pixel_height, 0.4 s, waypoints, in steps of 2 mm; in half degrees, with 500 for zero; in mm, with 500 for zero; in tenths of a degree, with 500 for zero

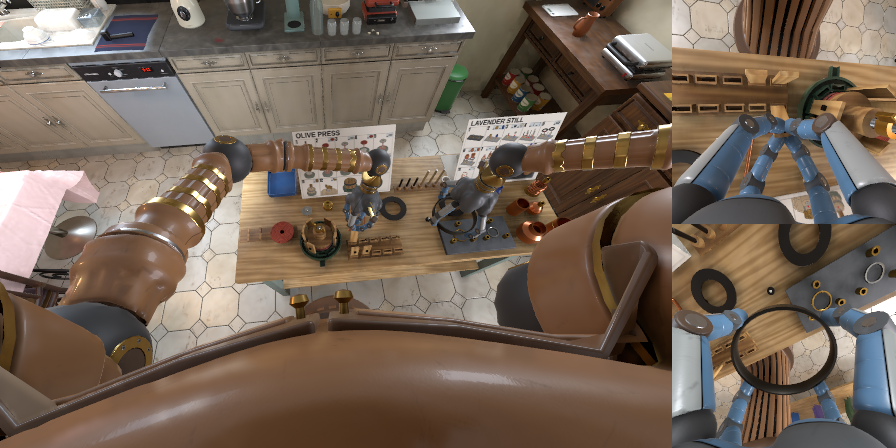R 415 721 371, 0 100 0, 37 0 -93, 140, tips 0 -79 179, 79 0 179, 0 80 179, -80 0 179. L 75 823 373, -18 93 -33, -57 -37 -74, 5, tips 0 12 176, 11 2 176, -3 -13 176, -14 -2 176. Base. Camera 1743, 0 91 42, 100 0 0

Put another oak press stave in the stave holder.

R454213511500500500485t500519498i466505495m500464496r536505495 L355225459498503507495t500477484i466498472m503535473r534502473 B500500500
